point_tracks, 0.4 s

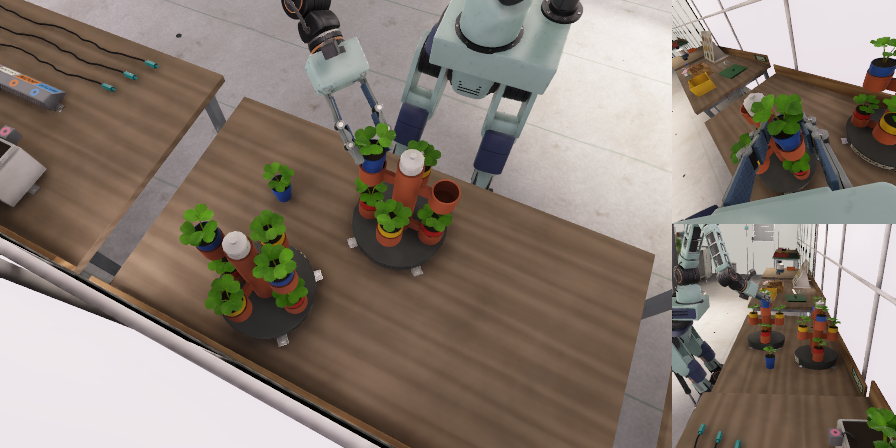R 64 -142 786, 41 90 12, -89 43 -15, 48. Base. Camera 949, -5 -41 -91
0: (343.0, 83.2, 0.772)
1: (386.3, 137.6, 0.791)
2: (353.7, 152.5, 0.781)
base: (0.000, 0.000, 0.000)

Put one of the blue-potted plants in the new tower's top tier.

0: (343.7, 91.3, 0.791)
1: (385.5, 144.4, 0.810)
2: (354.4, 158.7, 0.800)
